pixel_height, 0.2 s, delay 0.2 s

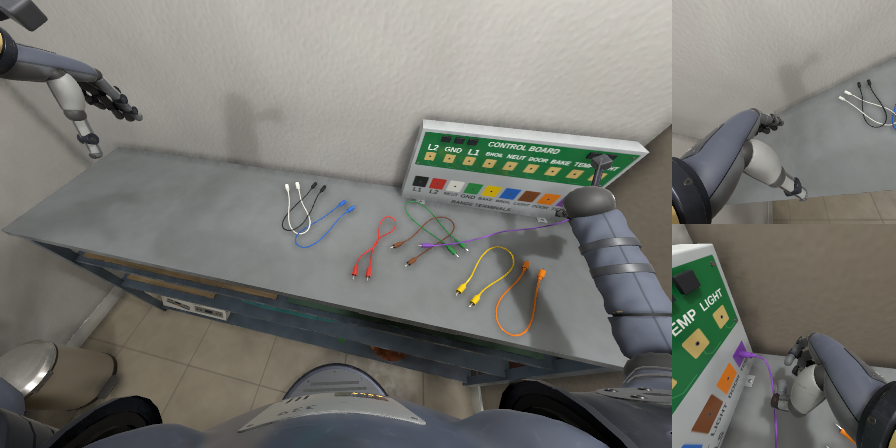R 654 482 399, 22 80 56, 93 0 -36, 14, tips 17 27 106, 17 67 108, 6 44 74, -10 40 65, -21 40 59. L -382 208 369, 0 100 0, 3 0 -100, 96, tips 15 12 123, 21 -106 124, 4 -106 125, -13 -107 122, -28 -104 102. Base. Head -2 52. Camera 596, 0 79 62, 100 0 0

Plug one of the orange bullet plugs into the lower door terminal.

R561242104499510501501t500500500i500500500m500500500r500500501l500499501 L114130388500500500500 B500500500
